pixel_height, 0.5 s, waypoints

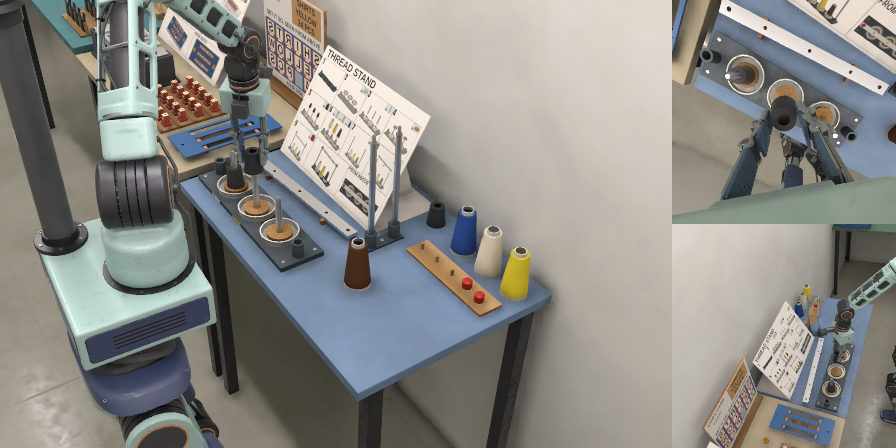R -186 977 1507, 2 100 8, 98 0 -22, 38. Base. Camera 1151, 0 62 79, 100 0 0

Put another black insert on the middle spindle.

R254180100500500500490 B500501500
